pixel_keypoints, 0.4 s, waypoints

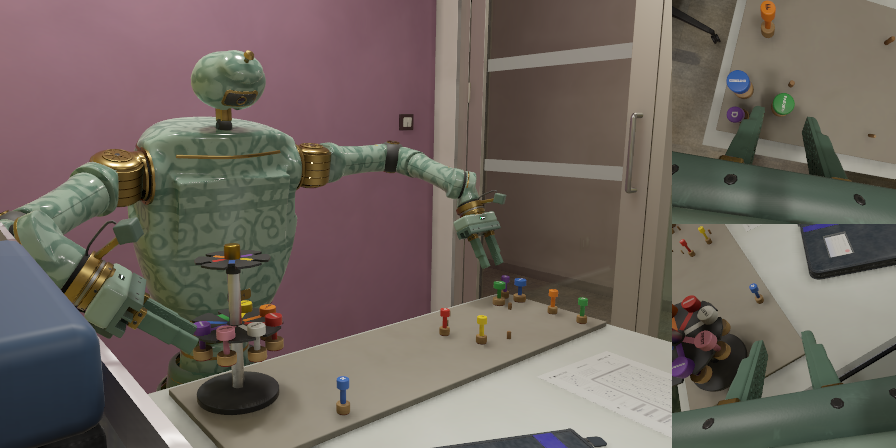R -192 142 722, 78 54 33, 28 17 -94, 36. L 383 92 1392, 31 92 -25, -81 12 -58, 41. Base. Camera 458, -1 -98 -18

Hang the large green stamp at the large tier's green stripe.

R265594500 L643515490653586490669579491 B500500500
